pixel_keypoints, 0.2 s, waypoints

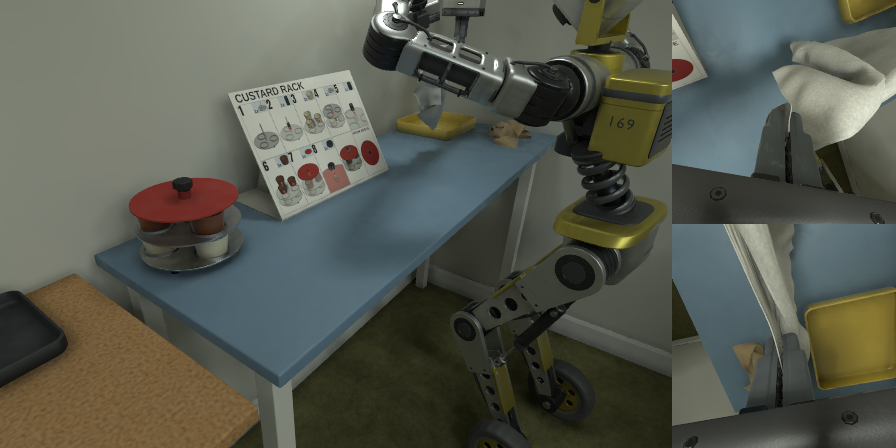R 366 -535 1324, 0 89 45, -79 -28 55, 2. L 209 -442 1151, 20 65 74, 92 -39 10, 2. Base. Camera 463, 0 -89 -46

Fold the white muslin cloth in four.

R627162503624230505620229502 L573174496581242496576245498 B500500500
